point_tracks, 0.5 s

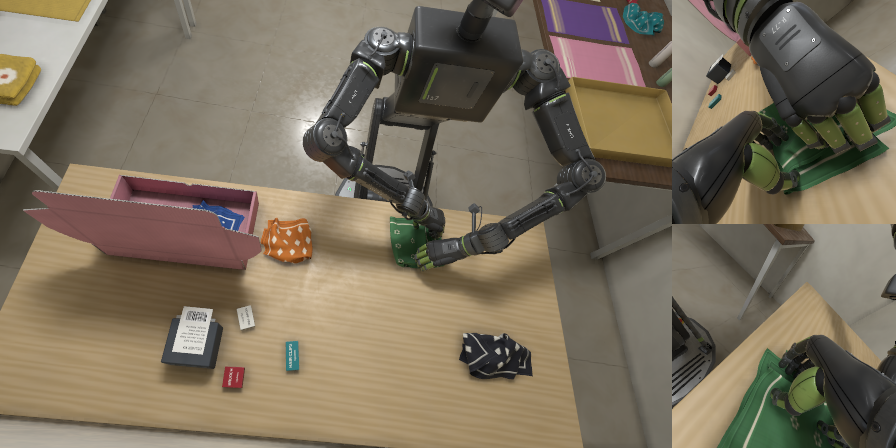R 288 8 1209, -10 43 90, 99 -1 11, 31, tips 15 24 124, 21 72 125, 4 69 125, -12 67 121, -27 69 109. L 297 105 1165, -11 42 90, 99 1 12, 48, tips 15 -15 124, 21 -79 126, 4 -79 126, -13 -79 122, -28 -81 109. Base. Camera 1082, 10 -42 -90
0: (435.7, 208.3, 1.101)
1: (415.4, 225.5, 1.206)
2: (430.6, 225.4, 1.212)
3: (0.015, 0.024, 0.124)
4: (0.021, 0.072, 0.125)
5: (0.004, 0.069, 0.125)
6: (-0.012, 0.067, 0.121)
7: (-0.027, 0.069, 0.109)
10: (443.3, 241.9, 1.057)
11: (439.5, 256.3, 1.169)
12: (418.6, 256.4, 1.161)
13: (0.015, -0.015, 0.124)
14: (0.021, -0.079, 0.126)
15: (0.004, -0.079, 0.126)
16: (-0.013, -0.079, 0.122)
17: (-0.028, -0.081, 0.109)
base: (0.000, 0.000, 0.000)

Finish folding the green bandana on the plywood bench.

0: (438.0, 205.3, 1.084)
1: (414.2, 223.0, 1.187)
2: (435.7, 222.9, 1.195)
3: (0.015, 0.012, 0.124)
4: (0.021, 0.082, 0.125)
5: (0.004, 0.081, 0.125)
6: (-0.012, 0.082, 0.121)
7: (-0.027, 0.084, 0.109)
10: (445.7, 239.8, 1.042)
11: (443.0, 254.4, 1.154)
12: (419.5, 254.6, 1.145)
13: (0.015, -0.011, 0.124)
14: (0.021, -0.082, 0.125)
15: (0.004, -0.083, 0.126)
16: (-0.013, -0.083, 0.122)
17: (-0.028, -0.085, 0.109)
